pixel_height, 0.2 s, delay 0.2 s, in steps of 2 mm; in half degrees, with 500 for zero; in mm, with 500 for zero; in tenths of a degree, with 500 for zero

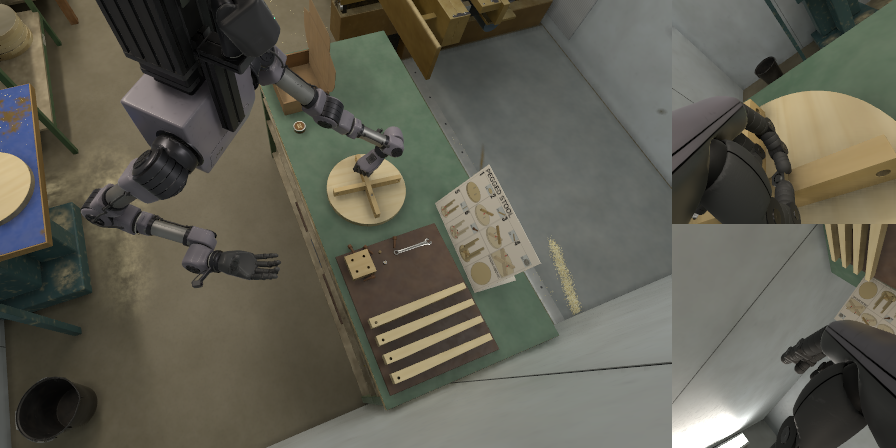R -160 1035 323, 56 -83 -7, 81 56 -18, 96, tips 15 -12 123, 26 105 124, 5 106 125, -16 106 122, -40 102 103. L 200 1483 899, 0 100 0, 87 0 49, 0, tips 16 -35 108, 22 -55 109, 5 -45 62, -12 -43 56, -28 -40 51. Base. Camera 2409, 5 92 40, 100 -5 0

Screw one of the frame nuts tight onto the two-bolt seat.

R255265687500500500500t500500500r500500500 L363171465500489500500t500499500i500501500m500500500r500500500l500500500 B500500500
